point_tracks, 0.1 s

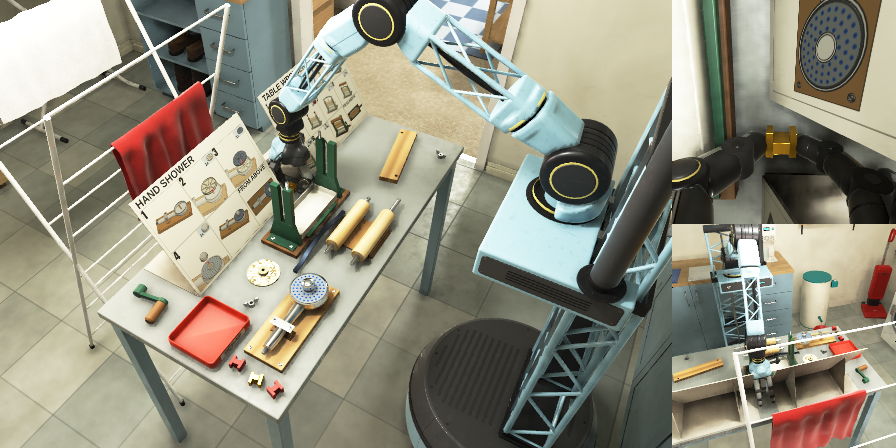R -136 -124 1685, -3 68 73, -86 -39 32, 24, tips 0 -28 175, 30 104 172, 0 20 178, -30 105 172. Camera 1160, 0 -69 -73
0: (289.4, 152.1, 1.597)
1: (296.6, 185.1, 1.678)
2: (284.5, 179.8, 1.692)
3: (0.000, -0.028, 0.175)
4: (0.030, 0.104, 0.172)
5: (0.000, 0.020, 0.178)
6: (-0.030, 0.105, 0.172)

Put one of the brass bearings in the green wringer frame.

0: (289.0, 145.2, 1.578)
1: (294.0, 177.9, 1.661)
2: (285.9, 174.4, 1.671)
3: (0.000, -0.018, 0.172)
4: (0.030, 0.096, 0.176)
5: (0.000, 0.007, 0.172)
6: (-0.030, 0.098, 0.176)
